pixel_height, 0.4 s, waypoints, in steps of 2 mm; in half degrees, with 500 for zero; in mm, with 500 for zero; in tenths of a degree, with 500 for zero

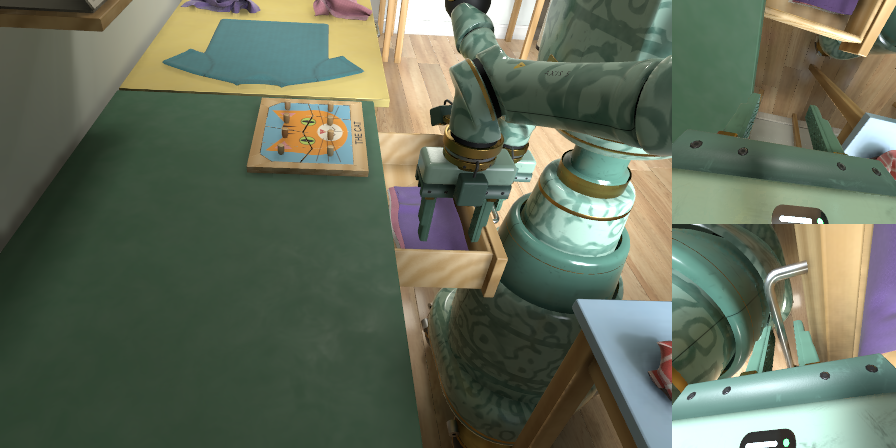R 349 625 819, -1 100 1, -100 -1 -1, 26. L 179 447 520, 0 100 0, 100 0 3, 60. Base. Camera 1307, 3 65 76, 100 -5 0

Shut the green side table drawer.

R487203341500500500483 L448230430500500500500 B500500500
